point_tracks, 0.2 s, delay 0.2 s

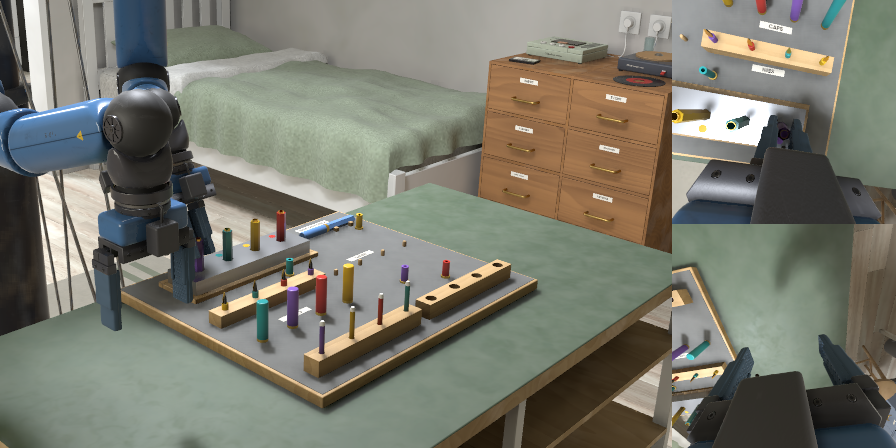R -225 96 1120, -2 93 36, -68 25 -69, 94. L -215 40 1461, 29 95 6, -68 25 -69, 20. Base. Camera 1474, 3 -93 -36
0: (142.1, 209.0, 1.076)
1: (184.6, 288.6, 1.159)
2: (106.9, 318.0, 1.080)
10: (174.7, 175.0, 1.454)
11: (187.9, 251.9, 1.447)
12: (207.8, 245.0, 1.475)
base: (0.000, 0.000, 0.000)

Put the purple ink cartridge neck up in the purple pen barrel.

0: (141.8, 208.9, 1.076)
1: (184.3, 288.5, 1.159)
2: (106.6, 317.9, 1.080)
10: (176.0, 174.8, 1.452)
11: (185.9, 252.9, 1.441)
12: (211.9, 243.9, 1.477)
